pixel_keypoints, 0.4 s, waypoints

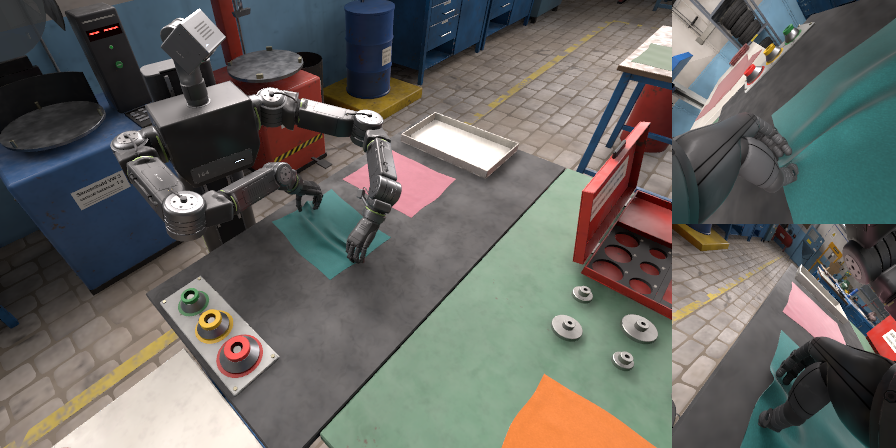R -84 -66 1265, 6 71 70, 83 -42 36, 41, tips 12 0 104, 17 55 106, 3 53 106, -10 40 102, -24 41 92. L 61 83 1103, 3 73 69, 68 -52 52, 16, tips 13 -26 102, 17 -51 103, 3 -59 104, -10 -57 102, -23 -58 92. Base. Camera 1659, -4 -72 -69

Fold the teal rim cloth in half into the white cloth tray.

R470425503468473504482464501t500501500i500491500m500492500r500498500l500498500 L520496500522540497518545504t501489498i500509499m500510499r500510500l500510500 B500500500
